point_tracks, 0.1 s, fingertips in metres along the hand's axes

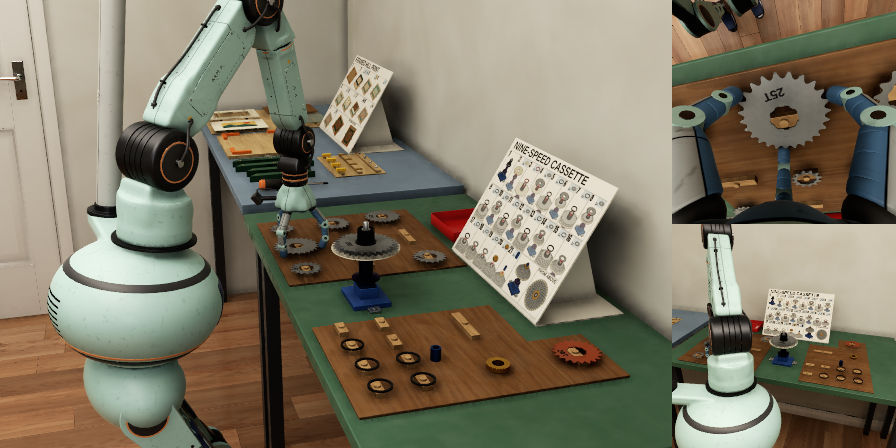R -94 47 1974, 0 94 33, 45 -30 84, 104, tips 0 -59 146, 52 30 146, -52 30 146. Base. Camera 718, -1 -94 -33
0: (294.4, 194.5, 1.934)
1: (282.4, 251.3, 1.922)
2: (307.8, 234.8, 2.026)
3 thumb: (0.000, -0.059, 0.146)
4 index: (0.052, 0.030, 0.146)
5 middle: (-0.052, 0.030, 0.146)
base: (0.000, 0.000, 0.000)

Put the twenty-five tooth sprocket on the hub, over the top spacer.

0: (294.4, 194.4, 1.934)
1: (284.4, 250.0, 1.929)
2: (306.0, 235.9, 2.018)
3 thumb: (0.000, -0.058, 0.147)
4 index: (0.046, 0.027, 0.147)
5 middle: (-0.045, 0.026, 0.147)
